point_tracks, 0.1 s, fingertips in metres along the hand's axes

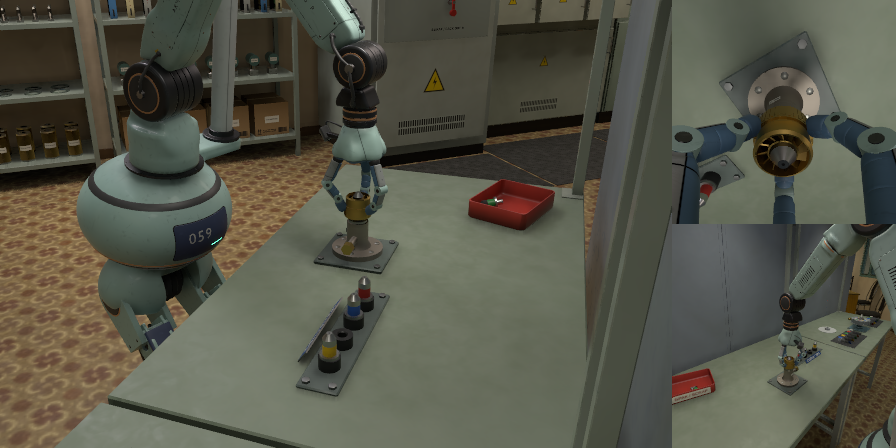R 41 -38 1166, 0 91 40, 98 -9 20, 41, tips 0 -29 145, 24 14 145, -24 14 145. Base. Camera 546, 0 -91 -41
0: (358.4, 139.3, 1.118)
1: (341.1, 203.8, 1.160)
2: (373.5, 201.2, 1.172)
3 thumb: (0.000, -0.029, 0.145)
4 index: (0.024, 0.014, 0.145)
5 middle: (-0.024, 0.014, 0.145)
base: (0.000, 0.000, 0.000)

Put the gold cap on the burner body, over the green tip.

0: (358.4, 139.4, 1.117)
1: (344.9, 201.5, 1.171)
2: (369.9, 203.8, 1.160)
3 thumb: (0.000, 0.001, 0.130)
4 index: (-0.013, -0.007, 0.119)
5 middle: (0.012, -0.008, 0.119)
